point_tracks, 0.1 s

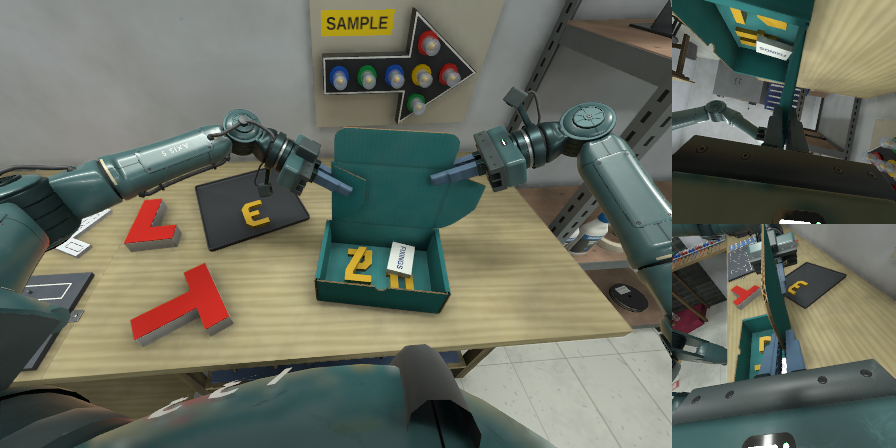R 181 -85 498, -88 25 41, 12 -71 70, 8. L 18 -71 540, 87 42 25, 14 -71 69, 7. Base. Head 15 46. Camera 509, 0 -70 -72
0: (513.7, 151.0, 0.449)
1: (438.0, 179.8, 0.488)
2: (435.9, 170.7, 0.507)
10: (287.2, 156.4, 0.509)
11: (345.1, 182.0, 0.549)
12: (343.4, 190.6, 0.530)
base: (0.000, 0.000, 0.000)
head: (0.262, 0.803)

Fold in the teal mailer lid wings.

0: (538.2, 141.4, 0.435)
1: (460.4, 178.2, 0.462)
2: (453.6, 157.6, 0.506)
10: (288.3, 159.0, 0.513)
11: (345.4, 185.0, 0.551)
12: (344.3, 191.5, 0.538)
head: (0.260, 0.802)
